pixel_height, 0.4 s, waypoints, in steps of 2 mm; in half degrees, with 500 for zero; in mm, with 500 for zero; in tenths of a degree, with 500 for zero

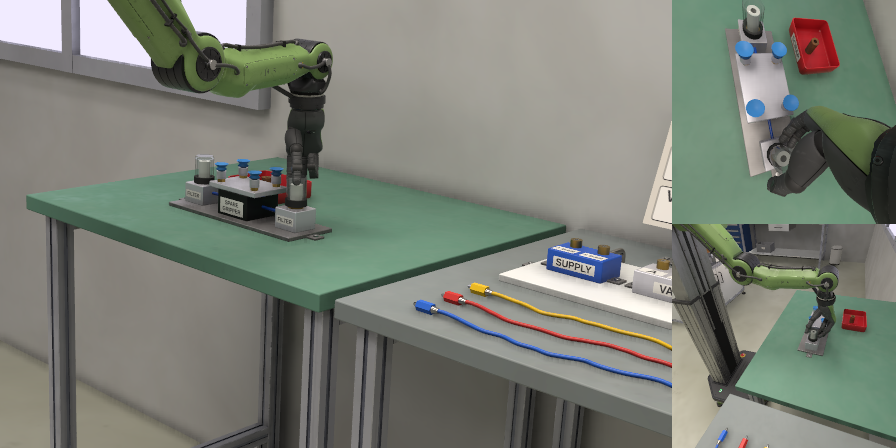R -50 428 1930, 3 82 -57, -1 57 82, 55, tips 15 12 125, 24 82 126, 6 82 125, -10 40 66. Base. Camera 1354, 1 25 97, 100 -4 0

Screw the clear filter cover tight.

R296185463499495501495t500504500i500496500m500496501r500500499 B500500500
